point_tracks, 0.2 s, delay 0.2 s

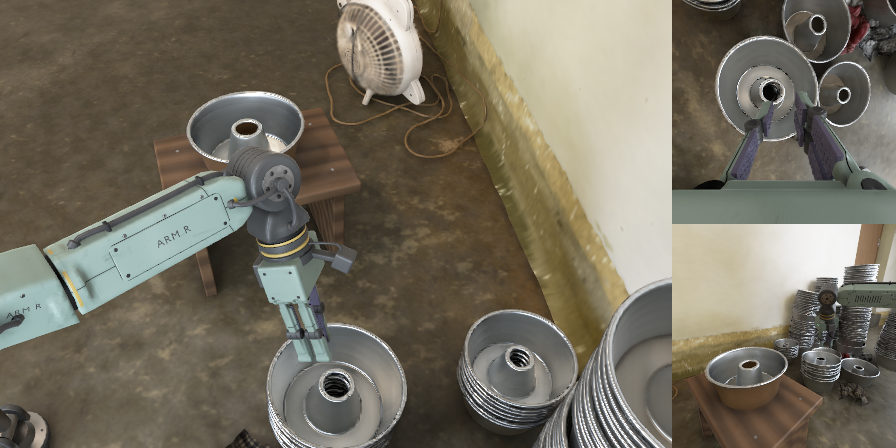R -26 157 816, 24 86 45, -26 51 -82, 28. Camera 960, 0 -68 -73
0: (291.7, 265.5, 0.762)
1: (320.9, 327.1, 0.836)
2: (311.0, 350.5, 0.797)

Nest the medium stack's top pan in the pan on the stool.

0: (300.3, 286.6, 0.761)
1: (328.4, 347.2, 0.834)
2: (319.0, 371.4, 0.795)
